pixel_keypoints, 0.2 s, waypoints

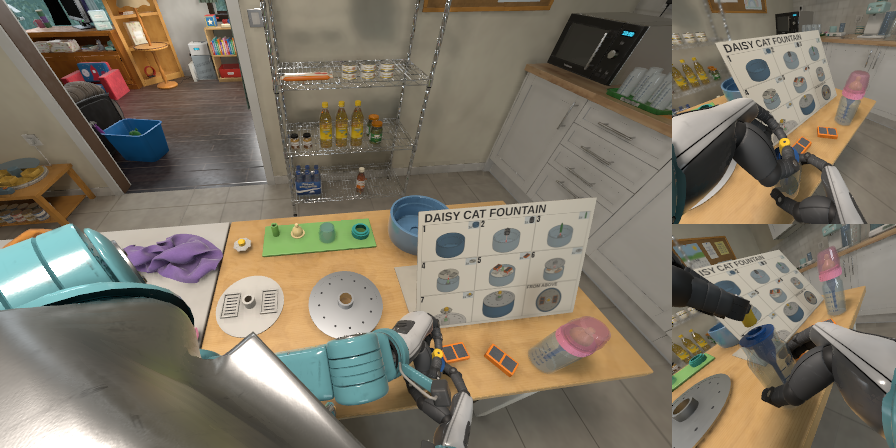R 180 302 528, -35 -28 90, 92 -28 27, 53, tips 16 11 125, 21 79 125, 4 79 125. L 183 235 462, 58 69 42, -31 67 -67, 4, tips 19 -33 106, 19 -59 109, 6 -44 63. Base. Head 40 45. Camera 642, 0 -71 -71

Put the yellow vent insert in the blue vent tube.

R635806498575729503598711496t499509499i500496500m500497500 L567648534597707535597692526t499496498i501508496m500501501 B500500500
